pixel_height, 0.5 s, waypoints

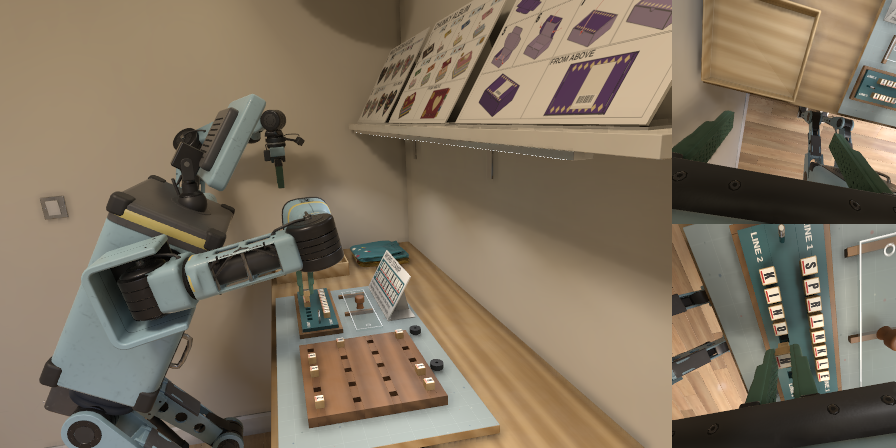R -119 455 1108, 0 100 0, 99 1 16, 16. L -208 203 1473, 0 100 0, 16 0 -99, 110. Base. Camera 554, -2 24 97, 100 8 0

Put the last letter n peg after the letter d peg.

R306295080501500500484 L280181352 B500500500
